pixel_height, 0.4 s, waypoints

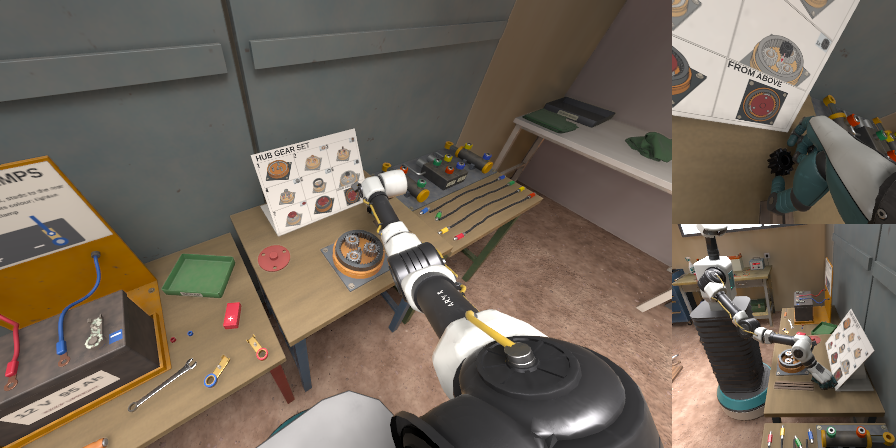R 160 636 690, 0 100 0, -5 0 100, 30, tips 16 16 107, 16 77 107, 6 43 74, -10 40 66, -21 39 59. Base. Camera 648, 3 72 69, 100 -4 0

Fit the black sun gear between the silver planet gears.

R372208011500500500482t501511499i501488500m500500500r500500499l500500500 B500500500
